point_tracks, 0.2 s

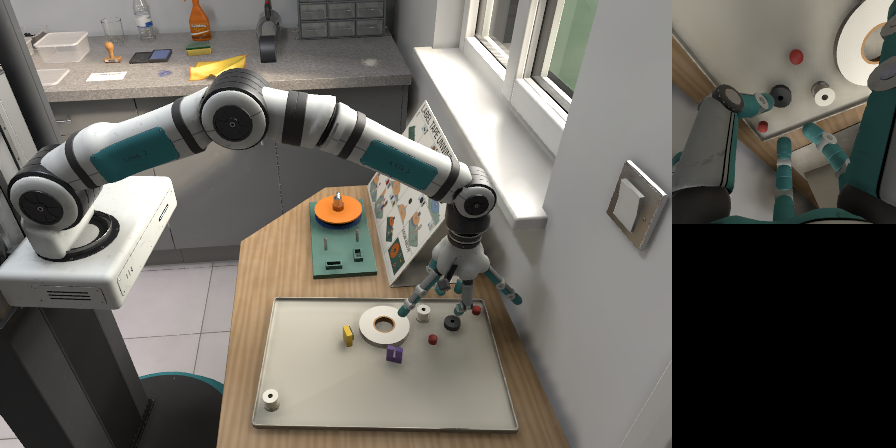R 235 147 1011, 2 80 60, -12 -60 79, 45, tips 0 -30 147, 113 -36 129, 17 24 146, -18 25 147, -113 -37 129. Base. Camera 820, -2 -80 -60
0: (460.7, 250.6, 0.939)
1: (458.1, 308.5, 0.986)
2: (448.0, 285.4, 1.037)
3: (0.000, -0.030, 0.147)
4: (0.113, -0.036, 0.129)
5: (0.017, 0.024, 0.146)
6: (-0.018, 0.025, 0.147)
7: (-0.113, -0.037, 0.129)
base: (0.000, 0.000, 0.000)

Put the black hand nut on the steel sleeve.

0: (462.7, 260.8, 0.951)
1: (460.0, 317.5, 0.998)
2: (449.8, 294.3, 1.049)
6: (-0.018, 0.024, 0.146)
7: (-0.112, -0.037, 0.129)
